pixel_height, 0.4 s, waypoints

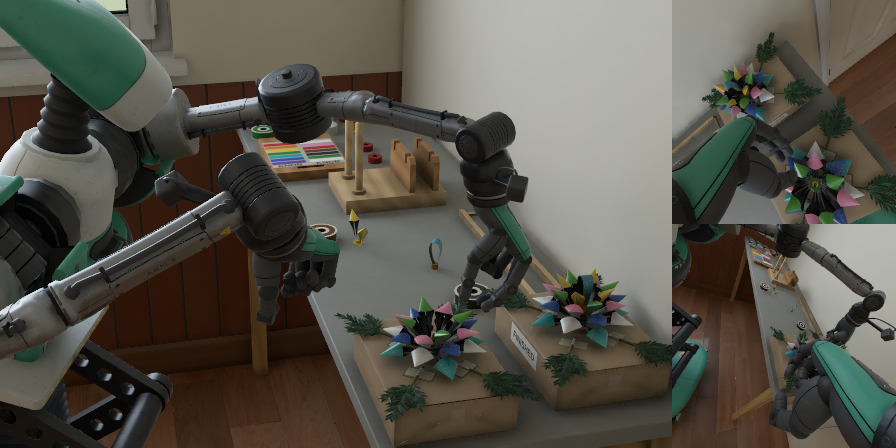R -60 520 910, -7 99 9, 35 -6 93, 13, tips 17 27 106, 17 66 108, 6 44 74, -10 40 66, -22 39 59. L 192 626 1132, -47 87 -12, -85 -49 -19, 17, tips 15 -31 125, 23 -63 126, 6 -62 126, -10 -40 66, -21 -39 59. Base. Camera 774, 0 42 91, 100 0 0

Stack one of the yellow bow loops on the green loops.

R280307254500500500500t500500500i500500500m500500500r500500500l500500500 L469267154501526498504t500501500i500498500m500498500l500500499 B500500500
